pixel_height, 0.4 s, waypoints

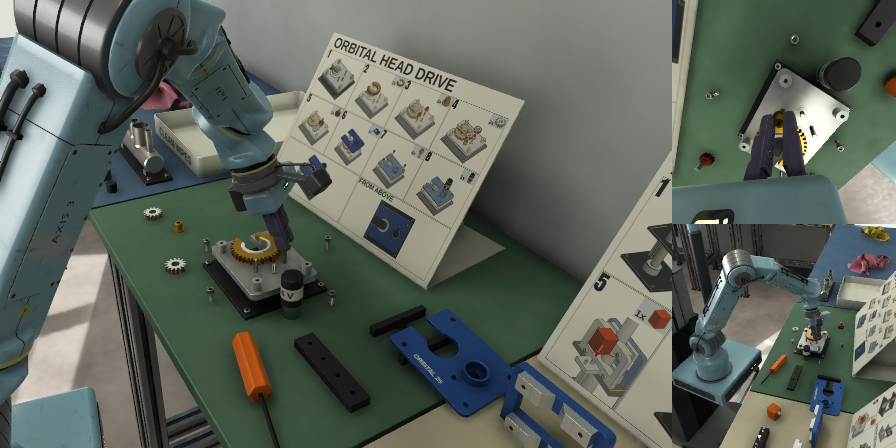R -50 465 716, 34 94 -9, -24 0 -97, 10. Base. Camera 542, 3 52 85, 100 -5 0

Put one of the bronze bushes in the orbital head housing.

R282242070500500500490 B500500500
